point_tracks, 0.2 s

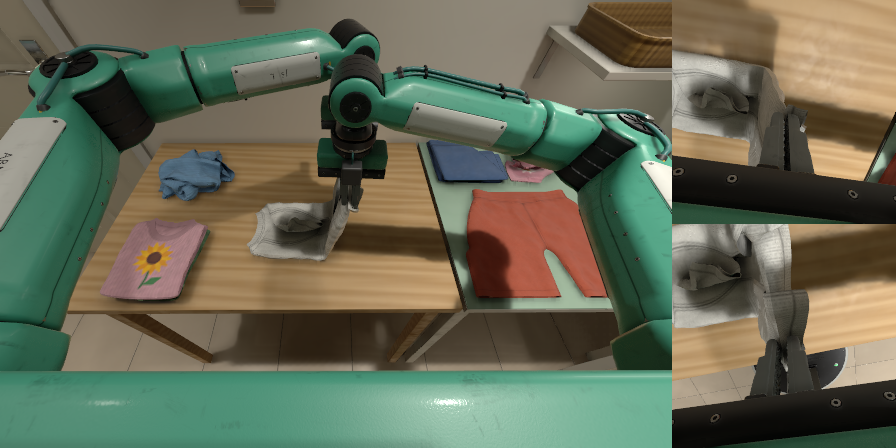R 26 -50 532, 0 61 79, 100 4 -3, 8. L 27 -161 616, 0 60 80, 100 3 -2, 2. Base. Head 0 53. Camera 602, 0 -60 -80
0: (351.6, 145.7, 0.436)
1: (341.3, 196.8, 0.532)
2: (355.5, 197.3, 0.531)
10: (349.5, 100.6, 0.520)
11: (352.1, 151.7, 0.616)
12: (342.2, 151.5, 0.616)
base: (0.000, 0.000, 0.000)
head: (-0.001, 0.921)

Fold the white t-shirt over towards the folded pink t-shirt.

0: (340.8, 138.3, 0.427)
1: (332.2, 191.6, 0.523)
2: (346.8, 192.2, 0.522)
10: (340.4, 94.2, 0.511)
11: (344.1, 147.2, 0.606)
12: (334.7, 146.9, 0.607)
head: (-0.003, 0.921)
